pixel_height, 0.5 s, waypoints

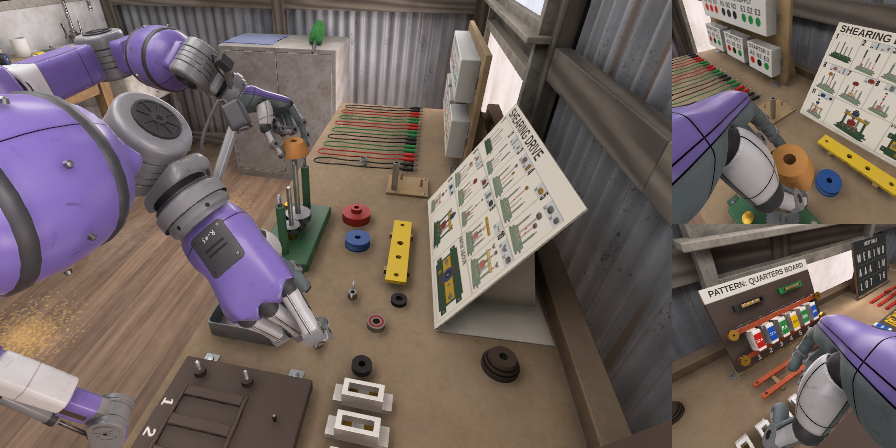R -19 290 264, 53 82 21, 37 0 -93, 25, tips 16 19 106, 16 74 108, 6 44 74, -10 40 66. L -86 313 715, 43 82 -38, -67 0 -75, 33, tips 16 -14 125, 15 -80 125, 6 -45 63, -10 -43 55. Base. Camera 529, 0 58 82, 100 0 0

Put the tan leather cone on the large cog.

R316308239500500500501t500500500i500499500m500500500r500500500 L292162178500500500485t501487499i501511499m500500500r500500500 B500500500
